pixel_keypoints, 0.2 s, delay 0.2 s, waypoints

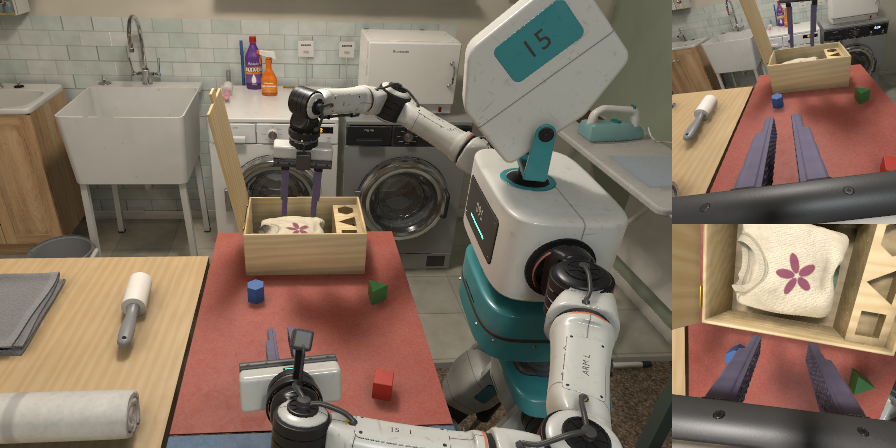R -87 -32 1229, -10 87 49, 99 4 12, 56. L -85 179 824, -18 -21 96, 98 -6 17, 20. Base. Camera 773, 3 -87 -50

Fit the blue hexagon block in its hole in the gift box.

R453425474432493475464498476 L452721500458666500433669500 B500500500
